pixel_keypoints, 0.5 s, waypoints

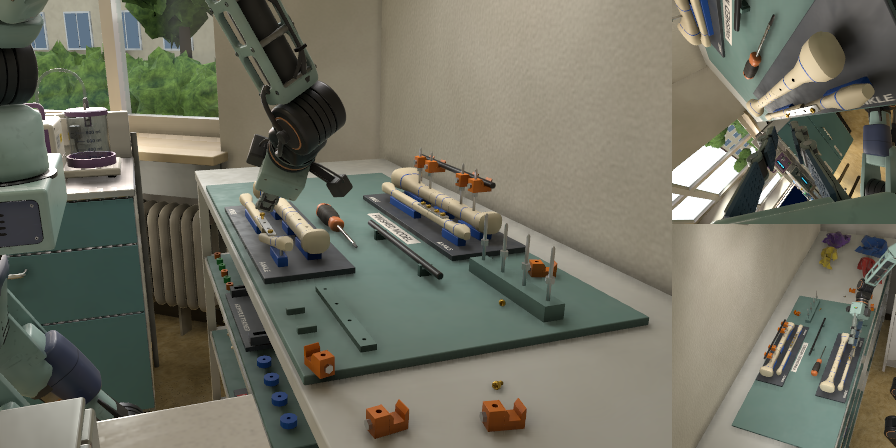R -108 -49 970, -27 27 92, -21 92 -33, 24. Base. Camera 357, 0 -96 -29

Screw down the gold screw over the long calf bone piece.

R440381530421437513439464517 B500500500
